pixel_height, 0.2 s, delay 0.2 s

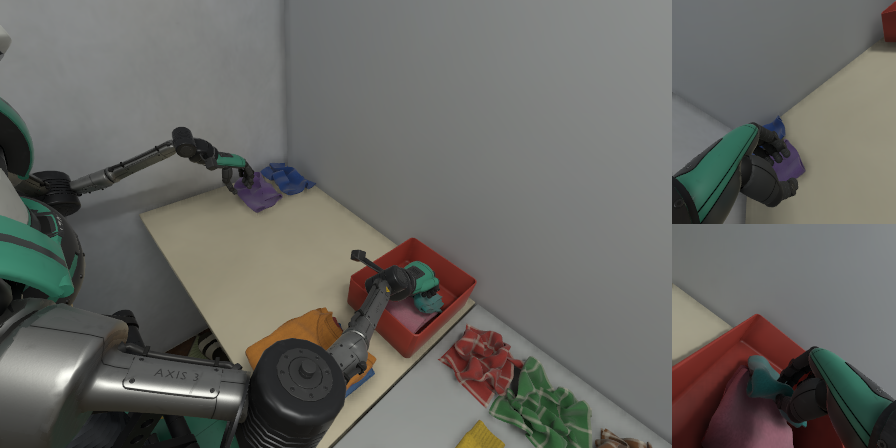R 243 627 522, 23 95 20, 71 -31 63, 8, tips 12 38 123, 20 60 125, 4 61 125, -13 56 122, -28 57 110. L -252 568 845, 11 99 9, -74 14 -65, 31, tips 15 -24 124, 21 -70 125, 4 -69 125, -12 -70 121, -27 -73 109. Base. Camera 707, 5 63 77, 100 -8 0

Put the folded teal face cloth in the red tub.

R407293074494500508493t505518493i500490497m500494498r500499499l500500500 L240186139500500500499t500500500i500501500m500501500r500500500l500500500 B500500500
